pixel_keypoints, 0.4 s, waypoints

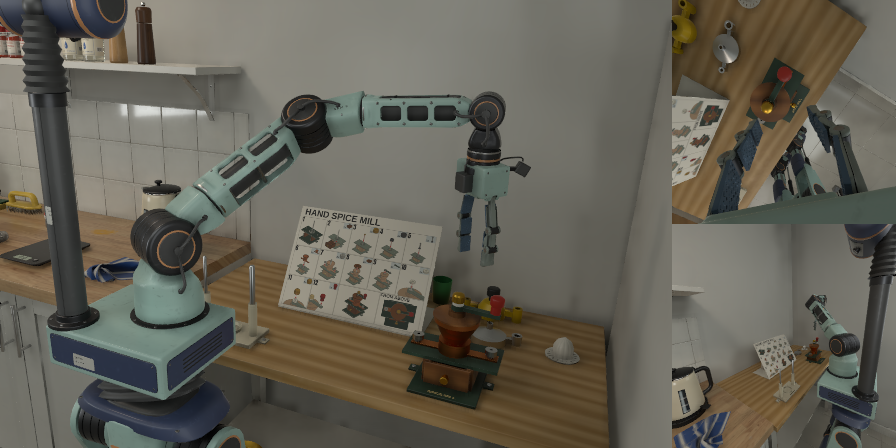R 286 51 1146, 1 94 34, 35 32 -88, 70. Base. Camera 706, 3 -96 -29

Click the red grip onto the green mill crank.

R638449497621521497647545497 B500500500
